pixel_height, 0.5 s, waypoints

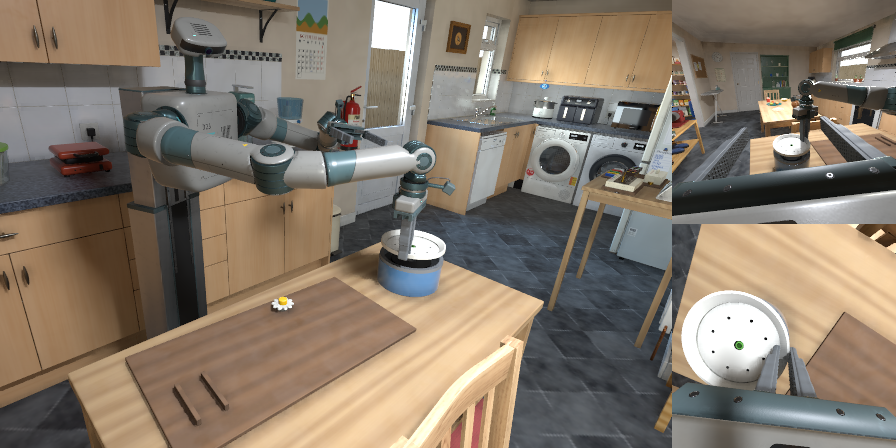R 208 458 941, 0 100 2, -45 2 -89, 16. L 116 234 1300, 50 7 -86, -85 -13 -51, 128. Base. Camera 583, 2 38 93, 100 -6 0

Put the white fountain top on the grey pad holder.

R403254120500500500484 L366140349500500500500 B500500500
